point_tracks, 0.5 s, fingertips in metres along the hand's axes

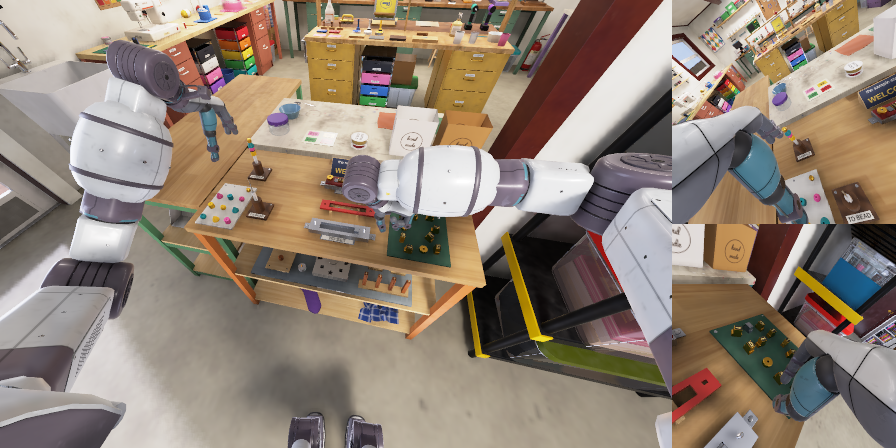R 171 9 704, 0 61 79, 100 -8 6, 10, tips 22 36 154, 23 80 155, 9 54 93. L -341 -250 679, 0 62 79, -6 78 -62, 119, tips 21 13 152, 30 -130 154, 6 -130 154. Base. Camera 1477, 0 -62 -79
0: (398.0, 199.4, 0.609)
1: (384.6, 226.3, 0.703)
2: (394.1, 225.5, 0.705)
3 thumb: (0.022, 0.036, 0.154)
4 index: (0.023, 0.080, 0.155)
5 middle: (0.009, 0.054, 0.093)
10: (204.5, 98.8, 0.585)
11: (213.6, 154.2, 0.636)
12: (230.6, 128.5, 0.722)
13 thumb: (0.021, 0.013, 0.152)
14 index: (0.030, -0.130, 0.154)
15 middle: (0.006, -0.130, 0.154)
base: (0.000, 0.000, 0.000)

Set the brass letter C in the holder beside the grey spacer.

0: (427.5, 204.6, 0.597)
1: (411.1, 228.4, 0.698)
2: (419.3, 234.4, 0.683)
3 thumb: (0.021, 0.036, 0.154)
4 index: (0.023, 0.079, 0.155)
10: (204.8, 98.8, 0.585)
11: (213.8, 154.2, 0.636)
12: (230.8, 128.6, 0.722)
